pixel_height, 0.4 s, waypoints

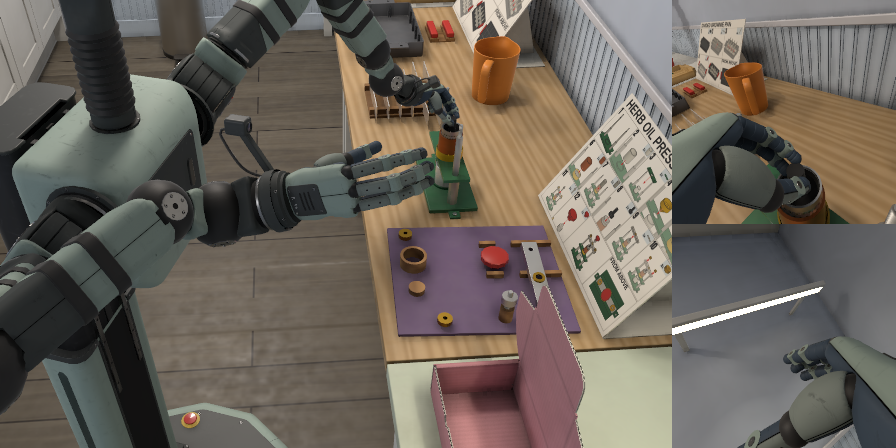R 57 428 603, 87 -11 48, 40 -42 -81, 81, tips 13 -10 103, 18 89 104, 3 90 105, -11 90 102. L 243 847 1325, 60 77 -21, -35 2 -93, 11, tips 12 -28 105, 19 -51 105, 4 -51 105, -8 -36 47. Base. Camera 1032, -1 65 76, 100 1 0

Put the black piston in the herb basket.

R394153604500500500500 L451117185500500500505t500504500i499496500m500496500r500500500 B500500500
